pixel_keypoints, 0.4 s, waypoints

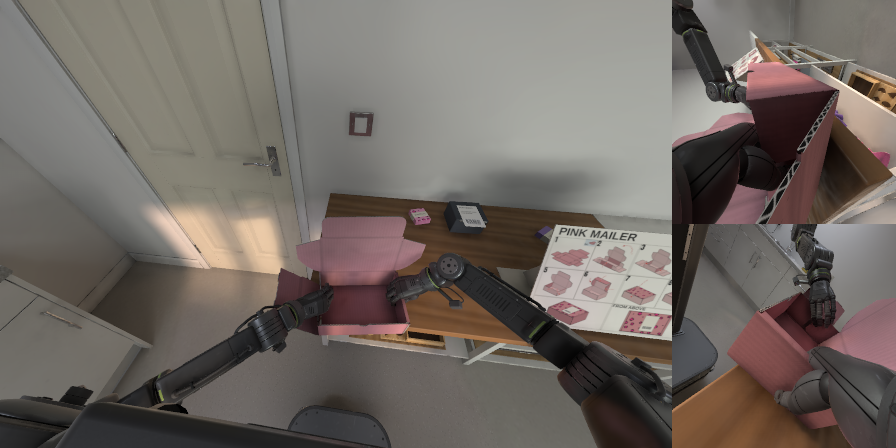R 196 239 683, -6 68 73, -100 -1 -7, 6, tips 13 41 102, 17 58 105, 3 60 104, -10 60 102, -23 71 92. L -51 211 665, 0 -15 99, -100 6 1, 0, tips 14 -41 102, 17 -51 102, 6 -51 100, -11 -65 102, -23 -67 92. Base. Head 7 46. Camera 1539, 0 -69 -72

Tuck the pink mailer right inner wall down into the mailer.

R575591519566619514561619515t502510496i500495499m500499501r500500500l501499500 L478638501479605501485604501t507470478i500512495m498510495r500500500l500500500
